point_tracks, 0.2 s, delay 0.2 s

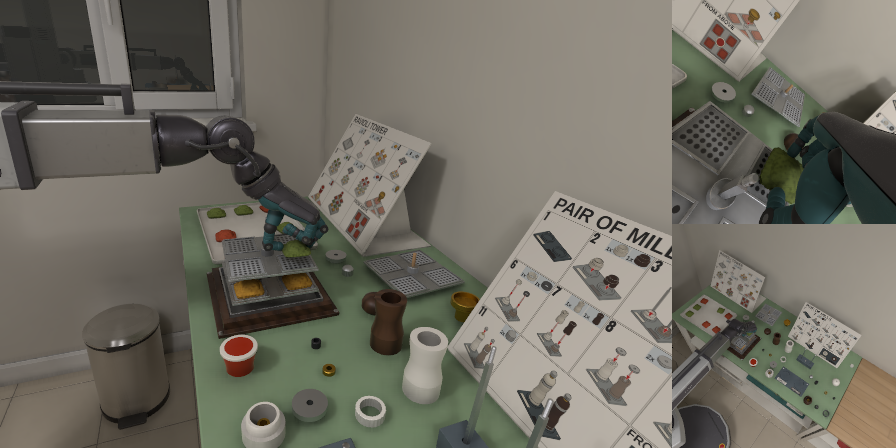R -75 49 736, -7 93 36, 95 -4 30, 18, tips 17 21 106, 17 75 105, 7 33 70, -8 28 65, -17 31 56. Base. Camera 452, 4 -92 -40
0: (296.0, 185.8, 0.693)
1: (282.9, 250.6, 0.730)
2: (303.7, 249.3, 0.742)
3: (0.017, 0.021, 0.106)
4: (0.017, 0.075, 0.105)
5: (0.007, 0.033, 0.070)
6: (-0.008, 0.028, 0.065)
7: (-0.017, 0.031, 0.056)
base: (0.000, 0.000, 0.000)

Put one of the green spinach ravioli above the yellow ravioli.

0: (296.0, 195.7, 0.701)
1: (287.4, 259.1, 0.741)
2: (299.5, 258.2, 0.748)
3: (0.017, 0.030, 0.103)
4: (0.018, 0.066, 0.102)
6: (-0.008, 0.028, 0.064)
7: (-0.017, 0.031, 0.057)
